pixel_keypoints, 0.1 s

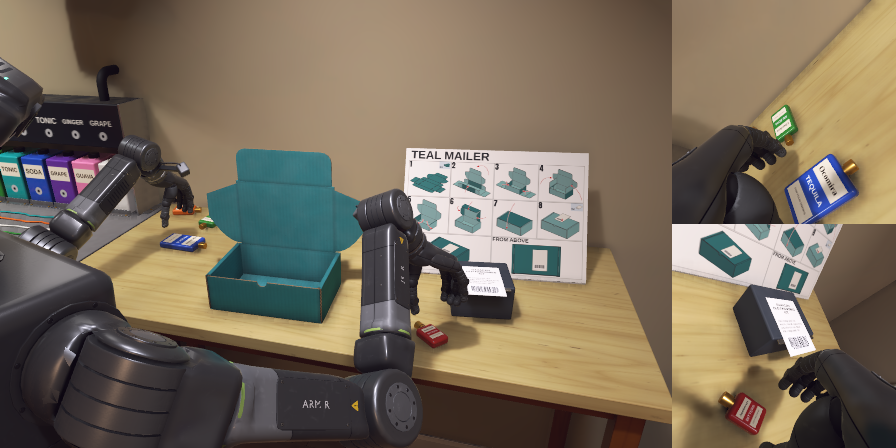R 175 142 955, 7 95 32, 87 -21 45, 58, tips 15 10 125, 21 83 126, 4 83 125, -13 84 122, -28 86 109. L -413 -23 1349, -8 90 43, -33 38 -86, 84, tips 15 3 124, 21 -96 125, 3 -96 125, -13 -97 122, -28 -98 106. Base. Camera 608, -2 -92 -40

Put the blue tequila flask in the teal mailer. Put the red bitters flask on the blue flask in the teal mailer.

R593523502575623501611604504t500500500i500500500m500499500r500500500l500499500 L339421502328498499354475504t500500500i500500500m500500500r500500500l500500500 B499498500
